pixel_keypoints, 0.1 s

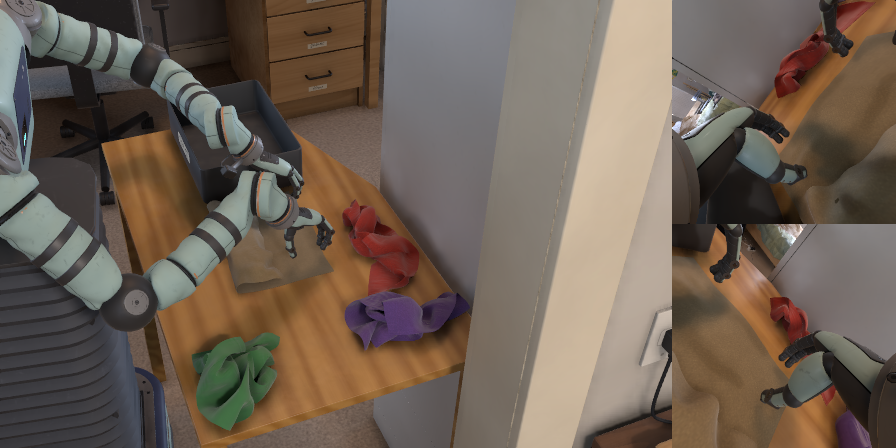R -55 44 1607, 2 77 64, 86 -33 38, 46, tips 13 10 105, 18 69 106, 3 69 105. L -116 -53 1731, 2 77 63, -99 13 -12, 45, tips 12 -10 104, 18 -68 105, 3 -69 105. Base. Camera 1877, 0 -78 -63

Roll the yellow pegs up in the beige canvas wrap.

R468461501454544500486525502t500500500i500500500m500500500 L439389501426465501461458501t500499500i500500500m500499500
